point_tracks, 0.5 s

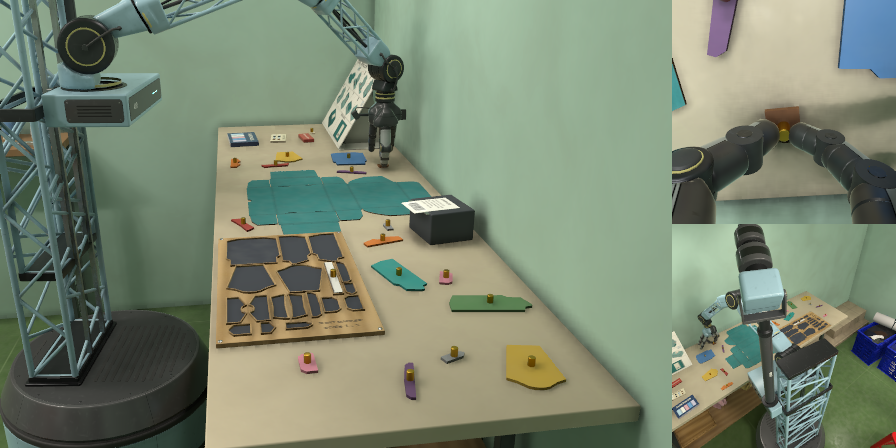R 149 -207 2091, 0 93 36, -2 -36 93, 7, tips 0 -16 175, 30 112 167, 0 14 177, -30 111 168. Base. Camera 582, 0 -93 -36
0: (383.7, 118.7, 2.049)
1: (383.2, 157.9, 2.079)
2: (382.4, 155.6, 2.104)
3: (0.000, -0.016, 0.175)
4: (0.030, 0.112, 0.167)
5: (0.000, 0.014, 0.177)
6: (-0.030, 0.111, 0.168)
base: (0.000, 0.000, 0.000)

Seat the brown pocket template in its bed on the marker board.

0: (377.6, 113.7, 1.965)
1: (376.4, 154.3, 1.998)
2: (377.4, 152.6, 2.017)
3: (0.000, -0.008, 0.172)
4: (0.030, 0.100, 0.175)
5: (0.000, 0.001, 0.172)
6: (-0.030, 0.106, 0.172)
